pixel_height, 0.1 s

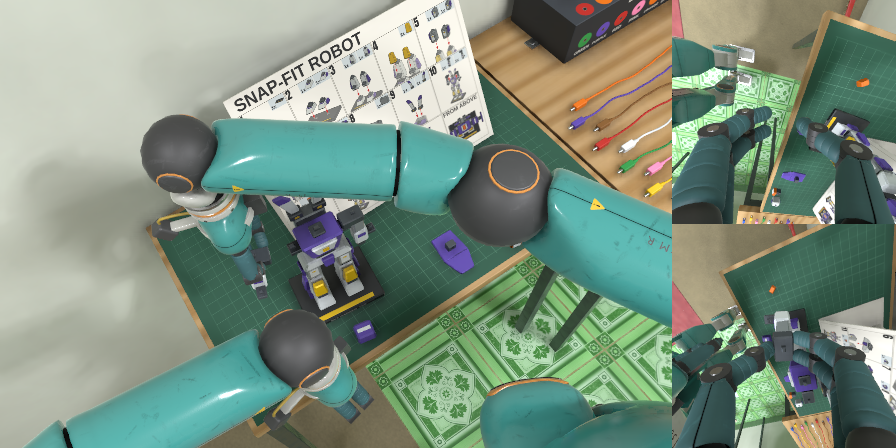R -185 655 314, 6 100 1, -26 0 97, 17, tips 0 -18 145, 12 16 146, -12 17 146. L -90 759 169, 5 100 7, -69 -2 72, 27, tips 0 23 146, 12 -21 147, -12 -22 147. Base. Camera 898, -11 88 47, 99 12 0

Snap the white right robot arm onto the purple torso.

R263245234505478493485t500512495i500491497m500492497 L345385133493499506500t500500500i500499500m500500500 B500500500
